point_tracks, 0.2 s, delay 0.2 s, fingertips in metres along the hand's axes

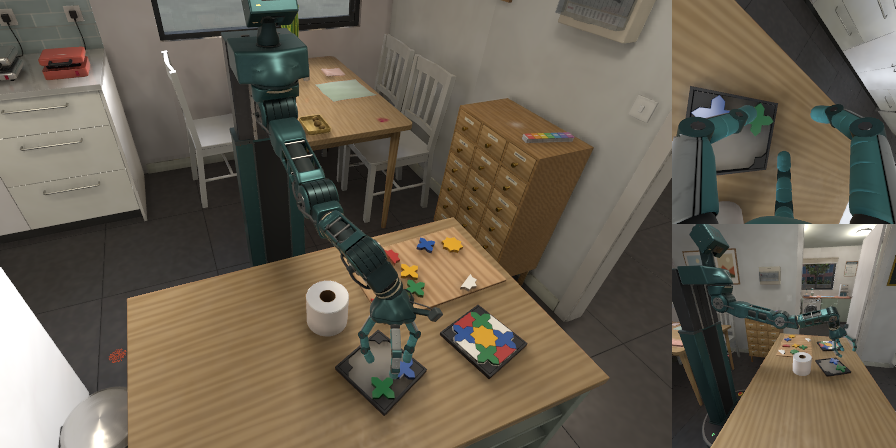R 116 291 867, -2 99 12, -86 5 -52, 73, tips 0 -45 152, 38 22 152, -39 22 153. Base. Camera 908, 3 -77 -64
0: (391.5, 305.6, 0.852)
1: (406.1, 355.6, 0.891)
2: (371.7, 365.2, 0.843)
3 thumb: (0.000, -0.045, 0.152)
4 index: (0.038, 0.022, 0.152)
5 middle: (-0.039, 0.022, 0.153)
base: (0.000, 0.000, 0.000)

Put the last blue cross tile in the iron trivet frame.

0: (402.6, 279.7, 0.907)
1: (414.2, 328.1, 0.946)
2: (381.2, 334.0, 0.902)
